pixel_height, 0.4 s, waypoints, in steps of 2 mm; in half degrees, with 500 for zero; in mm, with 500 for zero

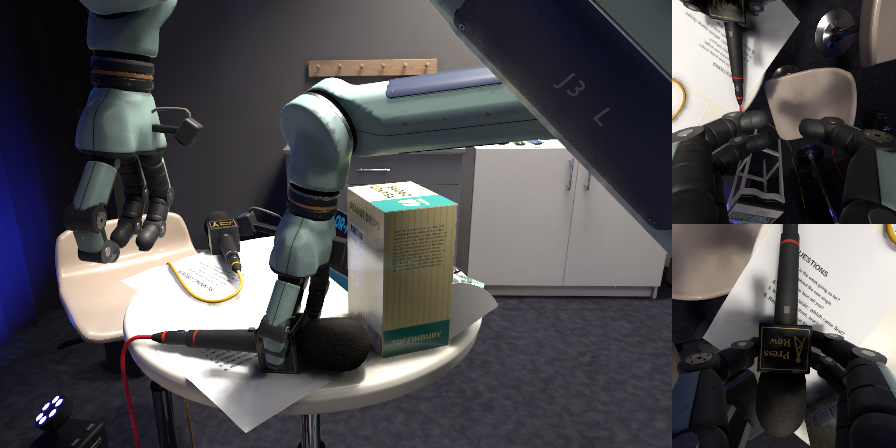R -69 341 588, -21 98 6, 26 0 97, 51, tips 0 -37 176, 15 37 178, -15 37 178. L -242 200 533, -12 99 -8, -7 -9 -99, 34, tips 0 29 158, 15 -28 160, -15 -28 160. Camera 1296, 0 31 95, 100 2 0

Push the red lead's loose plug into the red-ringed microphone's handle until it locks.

R286337477500500499485t500518495i500486497m500486497 L120251548t500500500i500500500m500500500
